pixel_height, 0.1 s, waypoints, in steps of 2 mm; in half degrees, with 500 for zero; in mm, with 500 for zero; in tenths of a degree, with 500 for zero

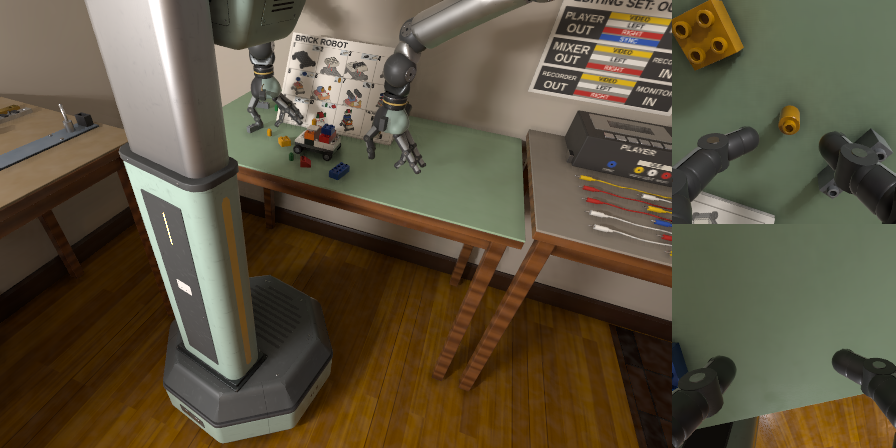R 166 485 897, 0 100 0, 85 0 -53, 59, tips 0 -39 145, 23 99 132, 0 38 146, -23 103 129. L -184 511 1145, 6 100 0, -100 6 3, 37, tips 0 31 144, 23 -102 129, 0 -23 147, -23 -101 130. Base. Camera 1299, 4 63 78, 100 -7 0

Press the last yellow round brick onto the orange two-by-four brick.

R384157408500500500501t500500500i500503497m500500500r500499500 L269121394500500500501t500498501i500499500m500499500r500498499 B500500500
